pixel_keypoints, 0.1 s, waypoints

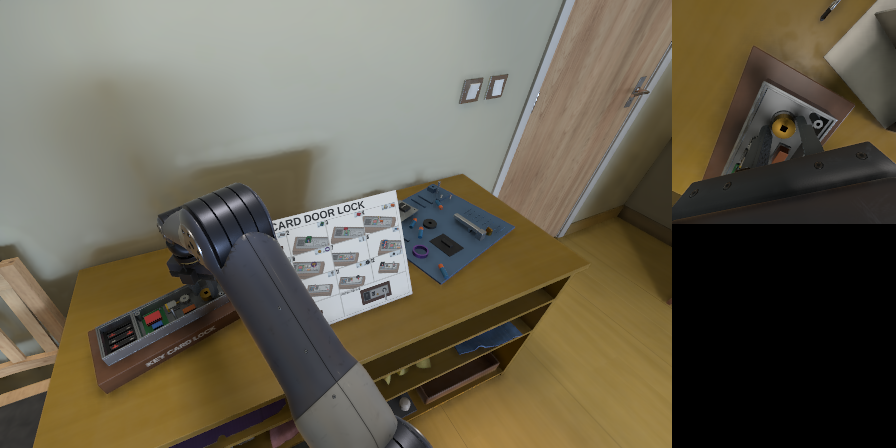R -339 174 826, 0 78 63, 99 8 -10, 38. Base. Camera 734, 0 -77 -64

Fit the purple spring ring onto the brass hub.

R351537455353588459375591458 B500500500
